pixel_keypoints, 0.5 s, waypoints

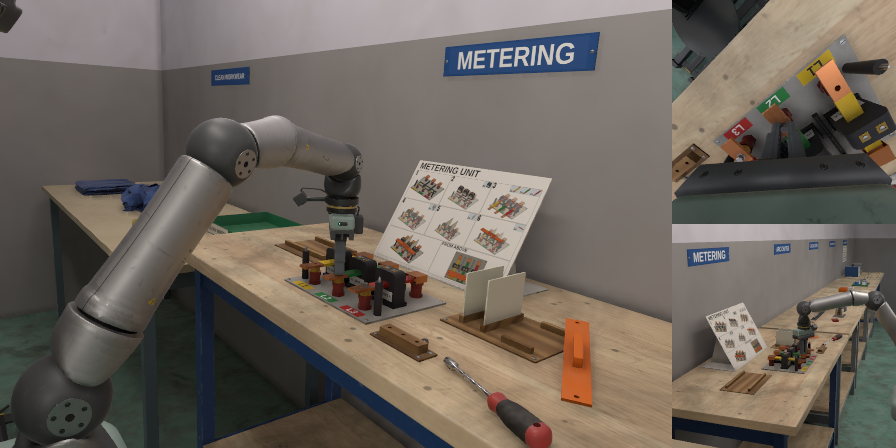R 7 92 1110, -4 98 21, -4 -21 98, 9. Base. Camera 385, 4 -98 -21

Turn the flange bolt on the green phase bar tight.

R505480500499564508506562492
